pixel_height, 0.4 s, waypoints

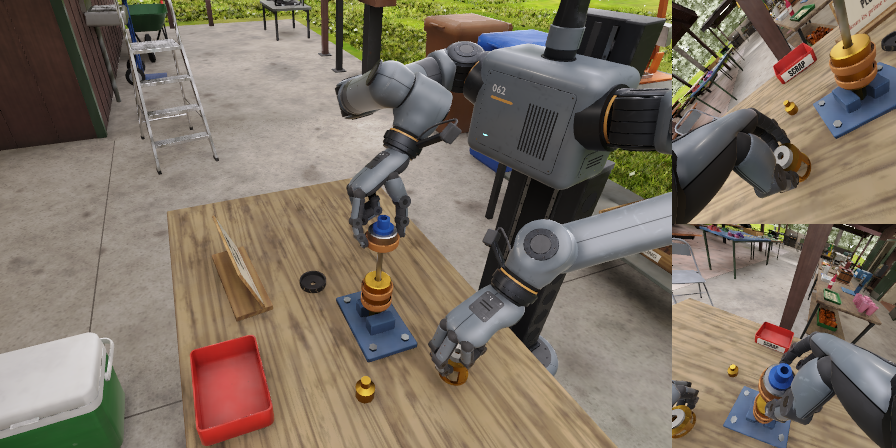R 74 412 554, 14 94 -30, -96 5 -28, 33, tips 18 12 124, 26 77 125, 6 45 63, -14 43 56. L 199 560 427, 1 100 1, 88 -1 47, 38, tips 16 -20 123, 26 -75 125, 6 -74 124, -14 -42 56. Base. Camera 625, 0 58 82, 100 -1 0

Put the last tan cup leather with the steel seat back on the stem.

R378239200500500500485t505532493i497470491m500500500r500500500 L457352067500500500485t502474493i501511498m499514496r500500500 B500500500
